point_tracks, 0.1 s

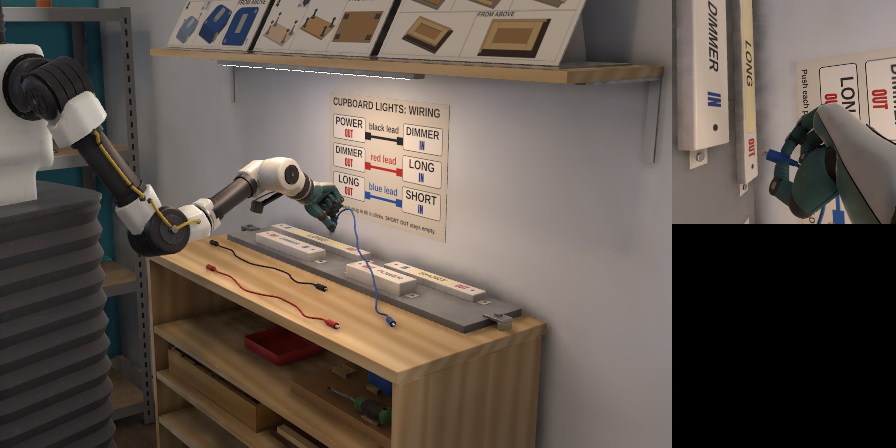R 4 5 1961, 65 73 21, 11 -36 93, 1, tips 18 34 106, 18 56 108, 6 45 63, -10 43 56, -22 42 51. Base. Camera 568, 0 -97 -24
0: (303.5, 187.6, 1.935)
1: (336.2, 226.8, 1.951)
2: (337.1, 223.5, 1.970)
3: (0.018, 0.034, 0.106)
4: (0.018, 0.056, 0.108)
5: (0.006, 0.045, 0.063)
6: (-0.010, 0.043, 0.056)
7: (-0.022, 0.042, 0.051)
base: (0.000, 0.000, 0.000)

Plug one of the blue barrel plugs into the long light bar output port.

0: (308.2, 191.0, 1.944)
1: (346.4, 224.7, 1.958)
2: (346.4, 222.0, 1.977)
3: (0.019, 0.042, 0.102)
4: (0.021, 0.048, 0.104)
7: (-0.021, 0.042, 0.051)
